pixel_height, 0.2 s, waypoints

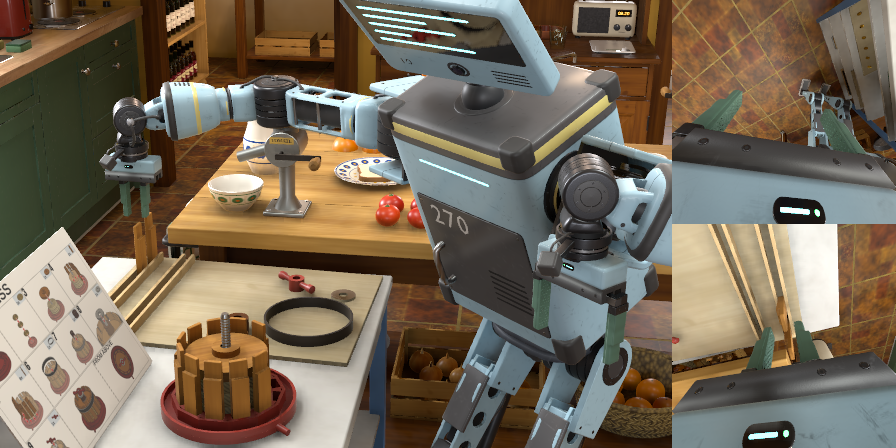R -433 781 2076, -1 100 -1, -98 -1 21, 30. L 313 634 1209, 0 100 0, -59 0 81, 110. Base. Camera 944, 0 37 93, 100 0 0

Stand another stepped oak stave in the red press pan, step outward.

R136218143 L574335310 B500500500
